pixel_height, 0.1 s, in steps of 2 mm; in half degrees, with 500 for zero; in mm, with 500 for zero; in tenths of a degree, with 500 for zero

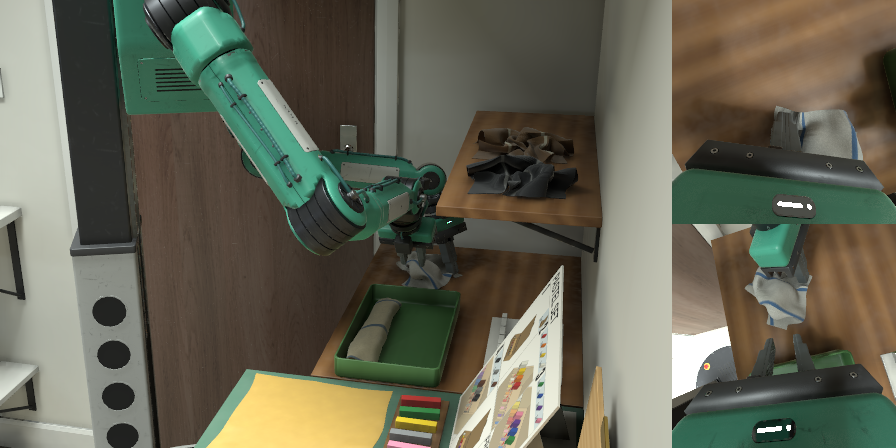R 154 739 1749, 17 85 50, 94 0 -33, 27. L 253 812 1865, 24 94 -24, -71 1 -71, 0. Base. Camera 1629, 0 35 94, 100 1 0

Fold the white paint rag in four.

R412258445 L451269406500500500504 B500500500
